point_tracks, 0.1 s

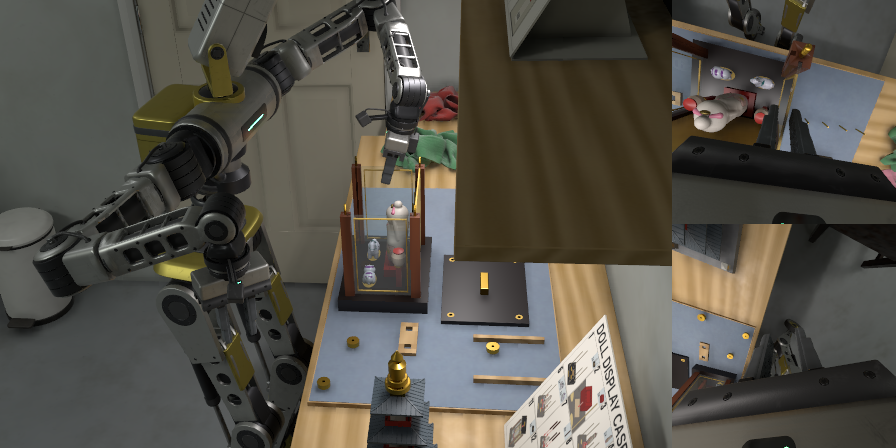R -153 167 1397, 6 84 54, -89 29 -34, 31. L 113 -107 1953, -20 81 56, 13 -54 83, 16. Base. Camera 1186, -6 -84 -54
0: (228.2, 267.0, 1.332)
1: (252.8, 323.6, 1.405)
2: (223.0, 334.1, 1.388)
10: (398.8, 127.5, 1.886)
11: (386.6, 170.5, 1.968)
12: (385.3, 178.7, 1.938)
base: (0.000, 0.000, 0.000)

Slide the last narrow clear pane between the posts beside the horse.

0: (228.0, 266.9, 1.332)
1: (252.6, 323.5, 1.405)
2: (222.8, 334.0, 1.388)
10: (398.8, 126.9, 1.886)
11: (386.6, 170.0, 1.968)
12: (385.3, 178.1, 1.938)
